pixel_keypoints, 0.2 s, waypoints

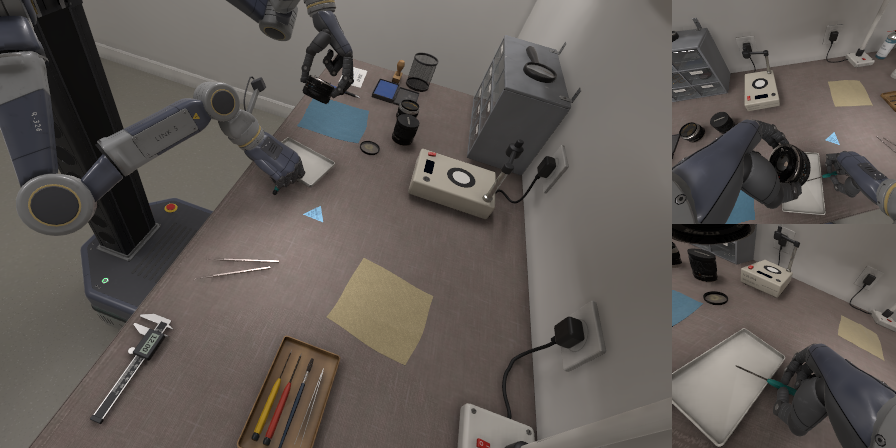R -119 -109 838, -6 42 91, 92 36 -11, 0, tips 18 36 106, 19 54 108, 6 45 66, -10 42 58, -22 41 53. L -34 -302 779, -43 84 32, -90 -39 -19, 55, tips 15 -13 125, 24 -83 125, 6 -83 125, -10 -43 55, -22 -42 51. Camera 596, 16 -64 -75

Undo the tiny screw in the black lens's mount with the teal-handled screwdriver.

R444379495444424495452428495t501507497i501493496m500500498r500501499l500500500 L507206500470280501496299498t504457487i498521496m500521494r500500500l500500500
